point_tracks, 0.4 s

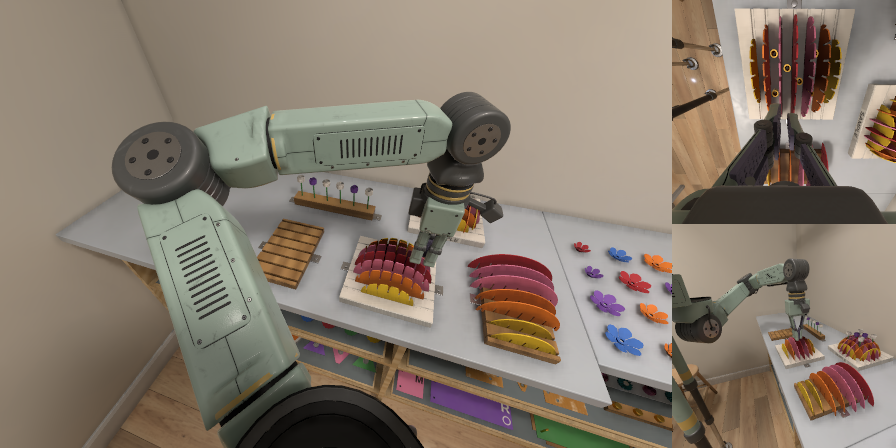R 167 56 500, 0 72 70, 30 -66 68, 8. Base. Camera 515, 0 -72 -70
0: (440.4, 204.2, 0.417)
1: (422.4, 258.2, 0.491)
2: (423.5, 247.3, 0.510)
base: (0.000, 0.000, 0.000)

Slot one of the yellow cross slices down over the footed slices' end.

0: (505.9, 228.9, 0.377)
1: (475.7, 285.4, 0.448)
2: (474.4, 269.2, 0.472)
